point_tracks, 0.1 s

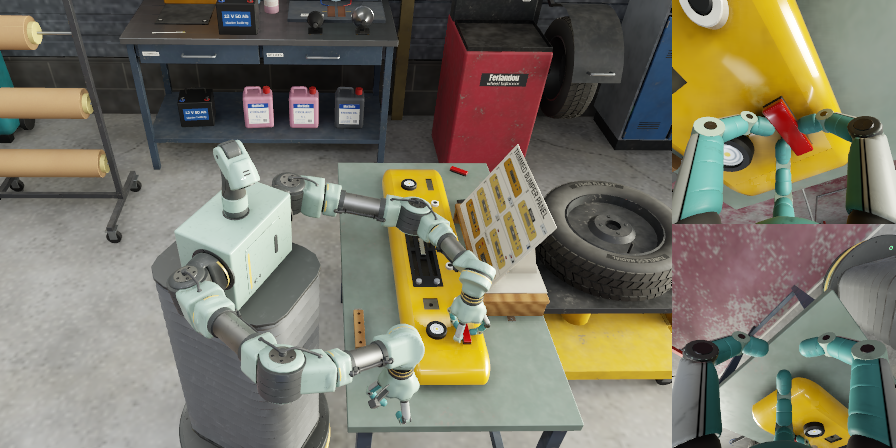R 142 441 1419, -2 76 65, -30 -62 72, 38, tips 0 -27 133, 23 14 133, -23 14 132. L 358 312 1668, -3 76 65, 100 2 2, 24, tips 0 25 133, 17 -10 132, -14 -9 132. Base. Camera 1382, 2 -76 -65
0: (398.2, 376.4, 1.341)
1: (398.2, 416.1, 1.398)
2: (389.4, 395.7, 1.440)
3: (0.000, -0.027, 0.133)
4: (0.023, 0.014, 0.133)
5: (-0.023, 0.014, 0.132)
10: (468.6, 304.6, 1.590)
11: (469.0, 332.9, 1.669)
12: (453.4, 332.7, 1.668)
13: (0.000, 0.025, 0.133)
14: (0.017, -0.010, 0.132)
15: (-0.014, -0.009, 0.132)
base: (0.000, 0.000, 0.000)

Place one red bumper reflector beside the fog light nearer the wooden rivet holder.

0: (398.1, 376.3, 1.341)
1: (398.2, 416.0, 1.398)
2: (389.3, 395.6, 1.440)
10: (468.6, 304.6, 1.591)
11: (466.4, 332.8, 1.670)
12: (456.0, 332.7, 1.669)
13: (0.000, 0.023, 0.132)
14: (0.017, -0.009, 0.131)
15: (-0.013, -0.007, 0.131)
